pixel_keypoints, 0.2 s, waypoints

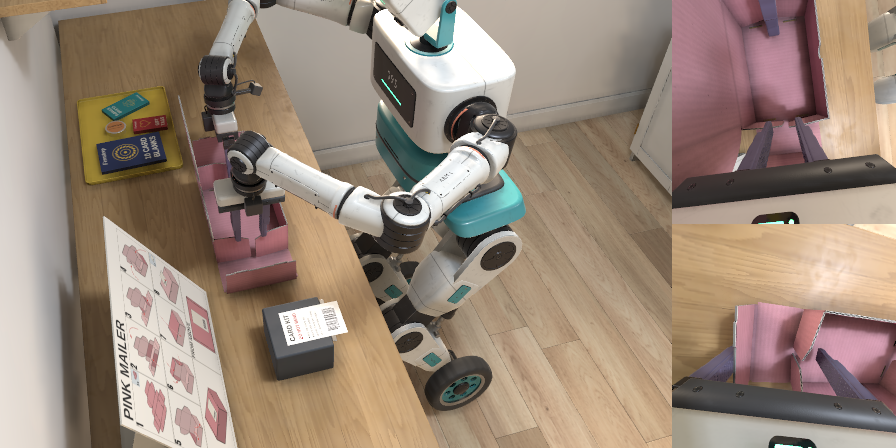R -250 -125 1758, 3 80 60, 28 57 -77, 122. L -177 15 1538, -9 55 83, 96 -18 22, 42. Base. Camera 1199, 1 -70 -72

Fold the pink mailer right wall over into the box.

R387349492389396490398439492 L412470509430515509398525509 B500500500
